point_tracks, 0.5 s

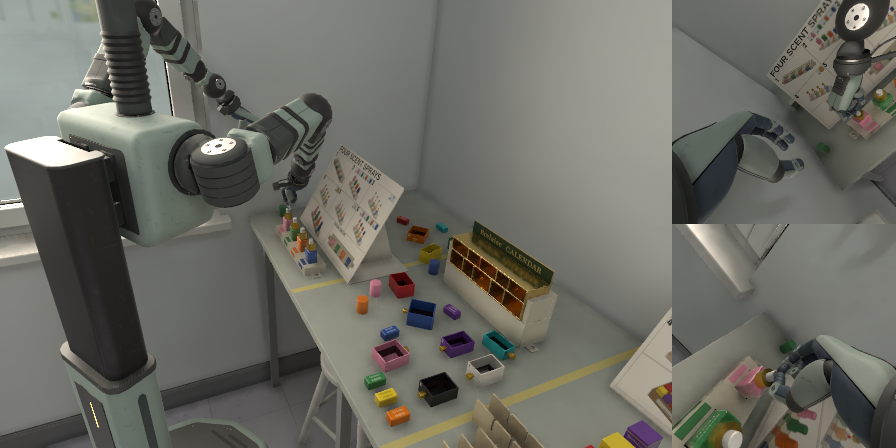R -151 -50 1426, -2 89 45, -43 -42 80, 0, tips 15 32 91, 16 43 92, 5 37 63, -8 34 55. L -266 -257 1406, -2 89 45, -91 17 -39, 22, tips 12 -22 105, 20 -57 106, 5 -57 105, -8 -33 56. Base. Camera 708, 2 -89 -46
0: (286.9, 172.0, 1.371)
1: (288.9, 208.6, 1.418)
2: (286.8, 206.2, 1.434)
3: (0.015, 0.032, 0.091)
4: (0.016, 0.043, 0.092)
5: (0.005, 0.037, 0.063)
6: (-0.008, 0.034, 0.055)
10: (248.0, 102.9, 1.352)
11: (244.0, 142.2, 1.398)
12: (257.1, 140.8, 1.414)
13: (0.012, -0.022, 0.105)
14: (0.020, -0.057, 0.106)
15: (0.005, -0.057, 0.105)
16: (-0.008, -0.033, 0.056)
base: (0.000, 0.000, 0.000)

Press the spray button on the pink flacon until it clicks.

0: (287.0, 175.4, 1.376)
1: (289.0, 211.7, 1.423)
2: (286.9, 209.3, 1.439)
3: (0.015, 0.037, 0.088)
4: (0.017, 0.038, 0.089)
5: (0.005, 0.037, 0.060)
6: (-0.008, 0.034, 0.053)
15: (0.005, -0.057, 0.106)
16: (-0.008, -0.033, 0.055)
